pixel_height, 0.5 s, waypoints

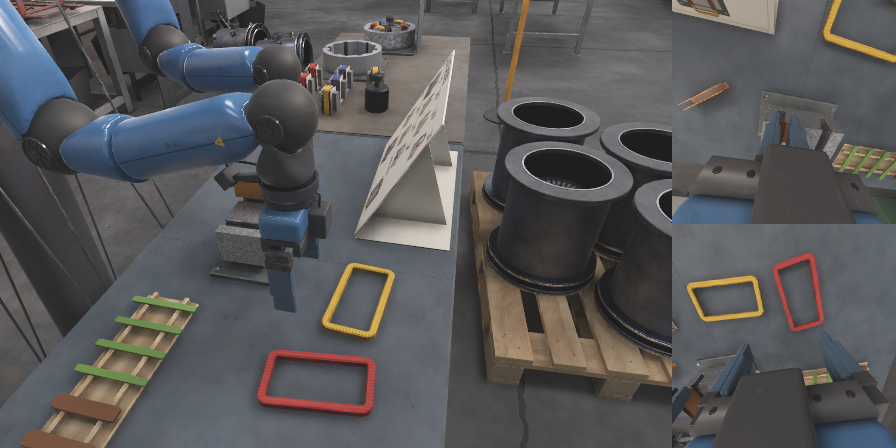R -62 416 447, 0 100 0, -24 0 -97, 94. L -97 453 718, 1 100 0, -24 0 -97, 14. Base. Camera 583, -2 60 80, 100 3 0

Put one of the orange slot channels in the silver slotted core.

L290194119500500500486 B500500500
